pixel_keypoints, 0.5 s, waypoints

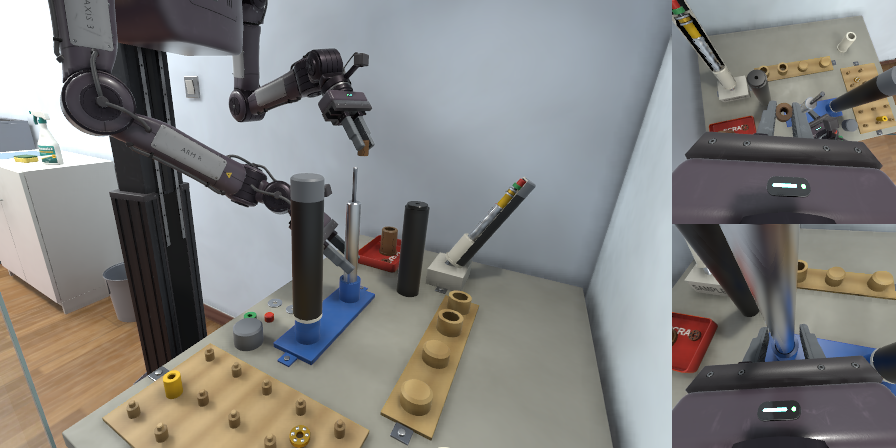R 32 83 729, 74 67 2, -27 32 -91, 44. L 60 -175 722, 41 89 -18, -73 21 -65, 21. Base. Camera 420, 3 -94 -34

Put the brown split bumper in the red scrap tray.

R471498501515544501508563501 L508366616530427642535426624 B500500500
